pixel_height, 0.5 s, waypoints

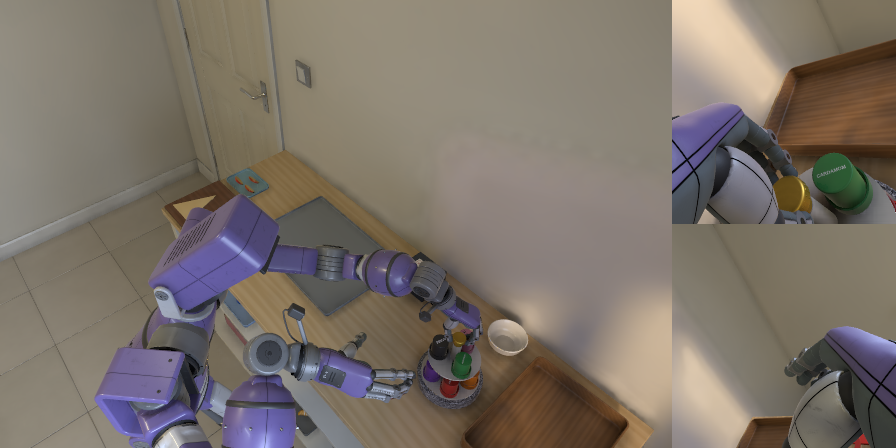R 71 808 487, 66 49 57, 67 -4 -74, 96, tips 15 -12 123, 21 106 124, 4 106 125, -13 107 122. L 298 1116 727, 0 100 0, -98 0 19, 28, tips 20 -23 125, 24 -67 125, 6 -65 125, -10 -41 57. Base. Camera 1324, -1 69 72, 100 2 0

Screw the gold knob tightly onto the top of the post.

L459336213500501500505t500503500i500497500m500497500r500499499 B500500500
